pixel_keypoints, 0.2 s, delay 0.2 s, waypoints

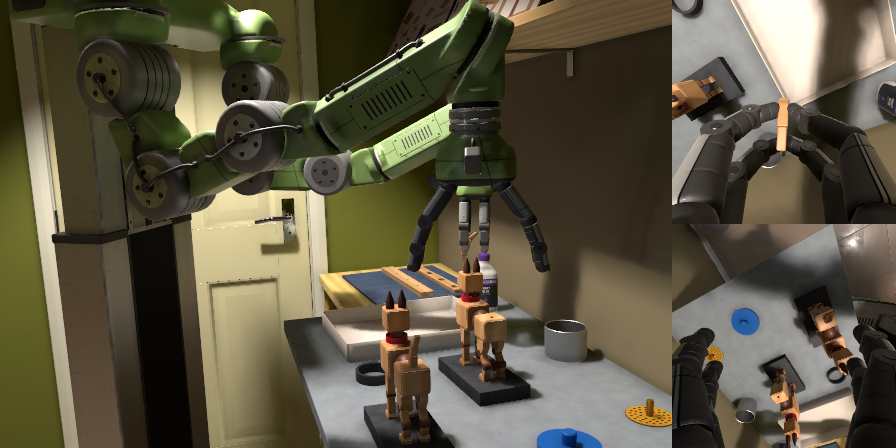R 170 41 746, 5 99 15, -97 1 23, 126, tips 18 -74 147, 18 74 147, -18 74 147, -18 -74 147. L 268 40 1193, 2 99 10, 26 -11 96, 3, tips 18 8 146, 18 -10 146, -18 -4 146, -18 6 145. Base. Camera 436, -5 -99 -16

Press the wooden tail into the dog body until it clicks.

R637400500702549499578549501 L657426408659526403654527410t500471481i500541471m500540468r500461469 B500501500
